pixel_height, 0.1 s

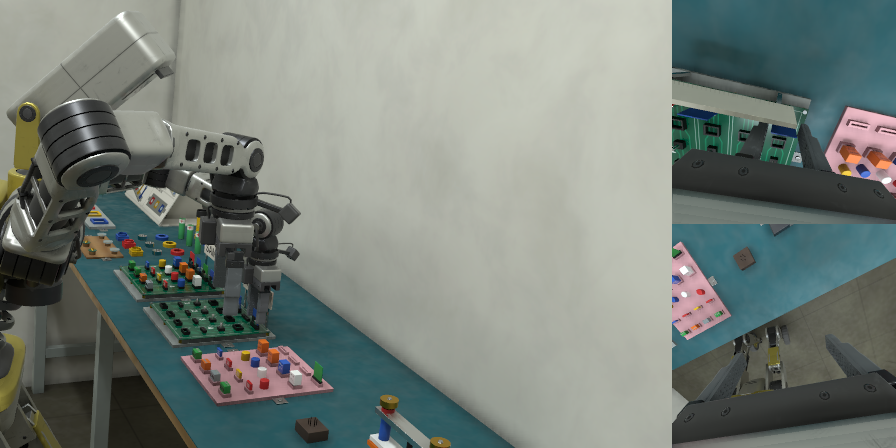R -117 411 1172, 0 100 0, 26 0 -97, 110. L -99 645 1721, 0 100 0, 48 0 -88, 41. Base. Camera 695, 3 24 97, 99 -12 0

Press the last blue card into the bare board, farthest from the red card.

R224292283 B500500500
